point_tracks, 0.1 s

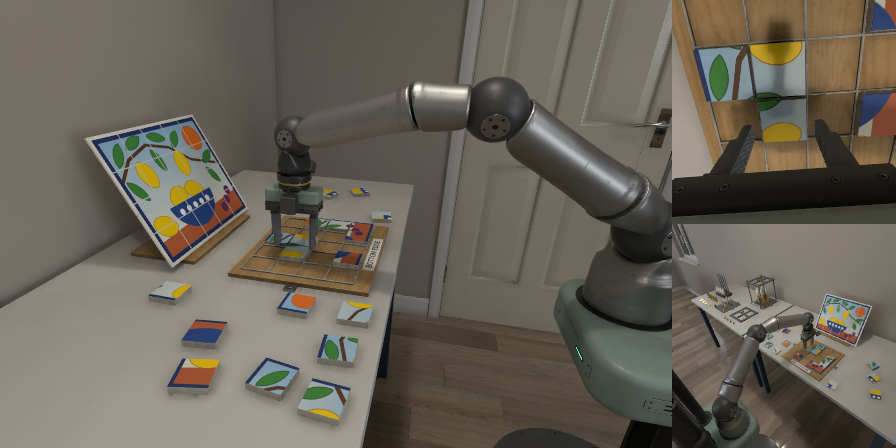R -88 37 868, -3 92 38, 98 11 -19, 66. Base. Camera 415, 2 -92 -38
0: (293.3, 186.3, 0.822)
1: (274.8, 237.8, 0.876)
2: (313.3, 242.4, 0.860)
base: (0.000, 0.000, 0.000)

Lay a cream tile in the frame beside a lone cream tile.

0: (289.8, 180.1, 0.792)
1: (268.5, 234.2, 0.841)
2: (309.5, 238.0, 0.835)
